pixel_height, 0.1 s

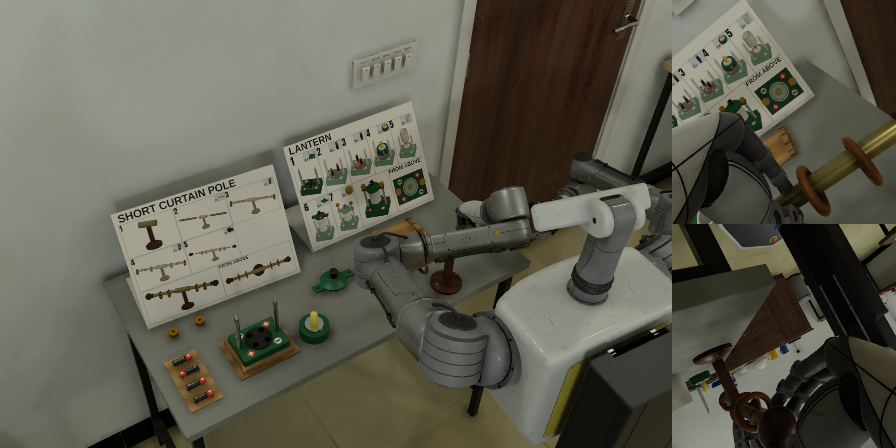R 506 1314 1432, -95 -27 -15, 4 38 -92, 37, tips 14 21 134, 26 72 136, 7 76 135, -11 46 60. L 366 1306 1350, 0 100 0, 53 0 -85, 4, tips 16 -35 134, 17 -63 136, 7 -49 68, -11 -47 60. Base. Camera 1441, 1 68 73, 100 -1 0

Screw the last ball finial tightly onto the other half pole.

R518217126551501531509t499495500i499509500m500506500r500498504 L471237135500500500496t506467486i506532485m500500500r500501500 B500500500
